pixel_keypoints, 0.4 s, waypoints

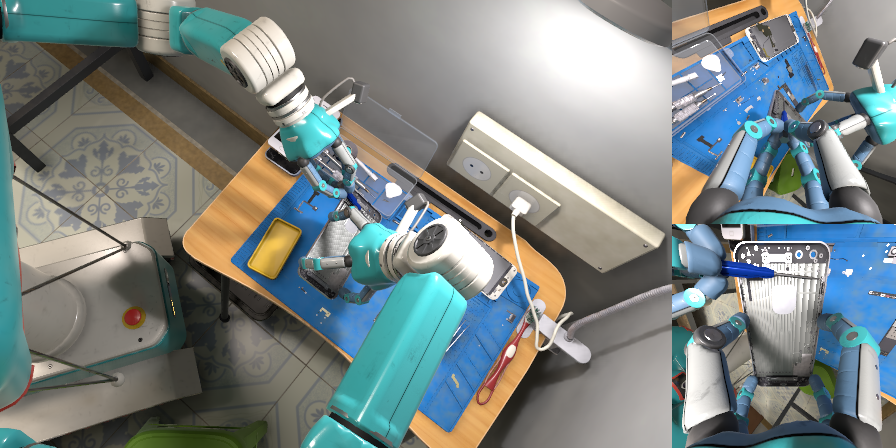R 6 45 687, -54 3 84, 13 99 4, 96, tips 0 -55 124, 53 0 124, 0 54 123, -56 0 124. L 10 -55 693, 49 70 51, 72 -1 -69, 3, tips 0 8 123, 8 0 123, 0 -8 123, -9 0 124. Base. Camera 785, 5 -36 -93

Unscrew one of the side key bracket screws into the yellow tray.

R556548499498493499507596499t500516500i473500497m500471497r529500498 L461343503512438511502450487t500489494i483503490m499517490r518503489 B500500500
